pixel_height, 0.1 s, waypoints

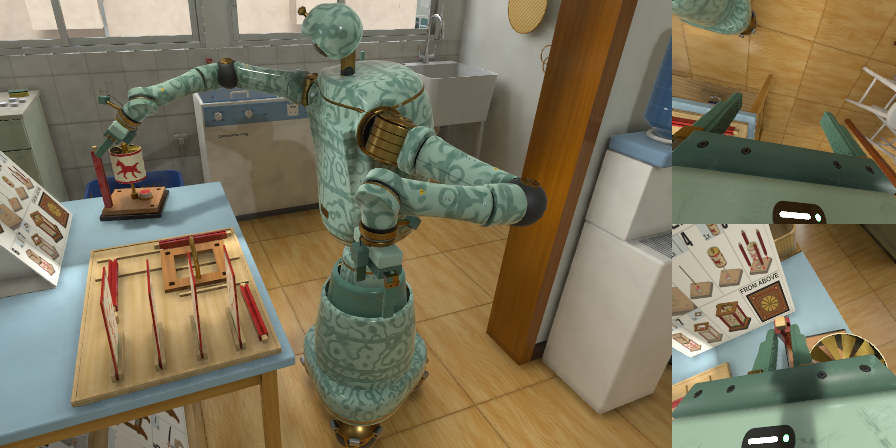R -709 491 1332, -70 70 -12, -16 0 99, 19. L 81 541 714, -1 100 1, 37 1 -93, 110. Base. Camera 717, 1 48 88, 100 -2 0

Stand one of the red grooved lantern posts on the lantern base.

R100151223500500499481 L372291176499500499500 B500500500
